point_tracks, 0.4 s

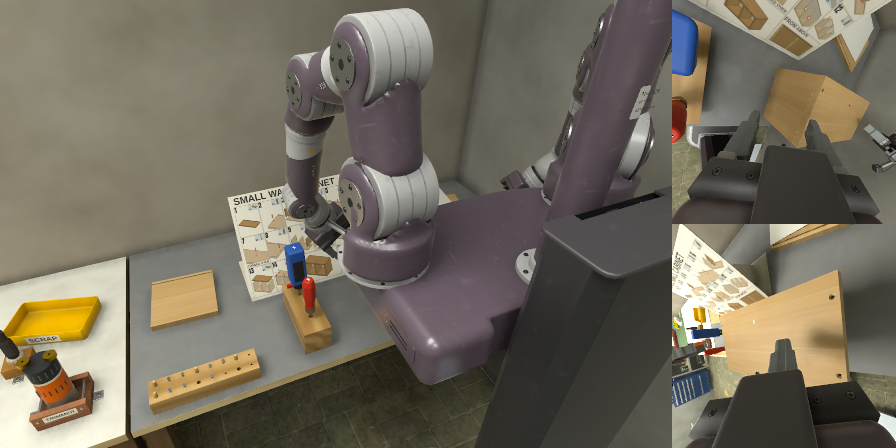R 412 -40 1132, -64 52 56, 75 28 60, 0. L 26 47 1008, 43 44 79, 70 -72 1, 66. Base. Camera 1659, -2 -82 -57
0: (527.4, 182.3, 1.065)
1: (485.5, 206.9, 1.126)
2: (489.5, 209.1, 1.138)
10: (323.2, 220.7, 0.914)
11: (358.3, 229.9, 1.009)
12: (333.4, 255.5, 1.008)
base: (0.000, 0.000, 0.000)

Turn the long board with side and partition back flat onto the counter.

0: (526.8, 182.2, 1.064)
1: (484.9, 206.8, 1.126)
2: (488.8, 209.0, 1.138)
10: (322.3, 221.2, 0.914)
11: (357.7, 230.2, 1.009)
12: (332.9, 255.9, 1.008)
base: (-0.033, -0.046, 0.000)
